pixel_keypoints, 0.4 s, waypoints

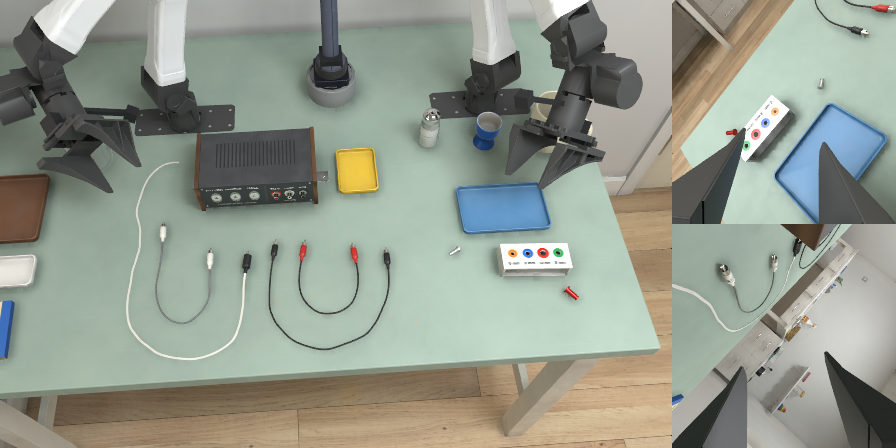R -358 -83 1066, 52 84 -13, 74 -53 -42, 75. L 313 -81 1054, -28 93 25, -49 -36 79, 71. Camera 998, -1 -52 -86

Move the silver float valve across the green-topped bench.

L711335493671428501692451496
